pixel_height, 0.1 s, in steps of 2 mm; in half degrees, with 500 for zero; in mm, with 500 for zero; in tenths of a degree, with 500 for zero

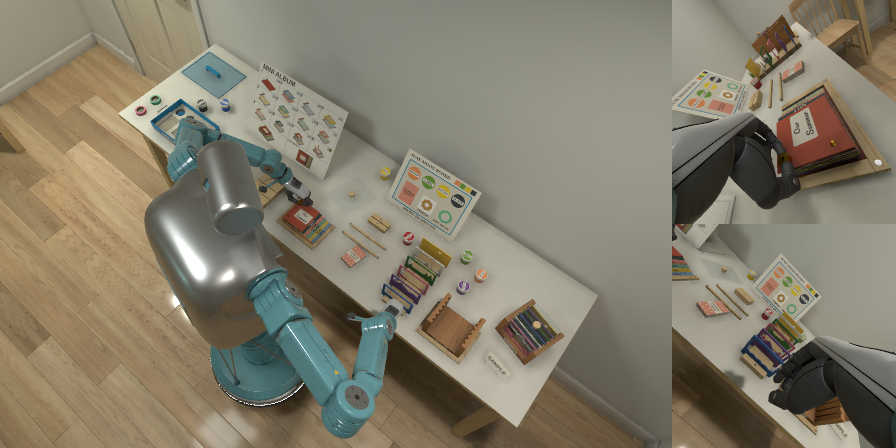R 172 1466 487, 0 100 0, 61 0 79, 11, tips 15 33 125, 22 60 126, 4 60 125. L -119 1609 985, 0 100 0, -94 0 33, 5, tips 18 -33 106, 18 -60 108, 6 -45 63. Base. Camera 2438, 1 87 49, 100 -1 0

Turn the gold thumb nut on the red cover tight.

R387318486500500500501t500499500i500500500m500500500 L300203414500540500495t500494498i501506497m500500500 B500500500
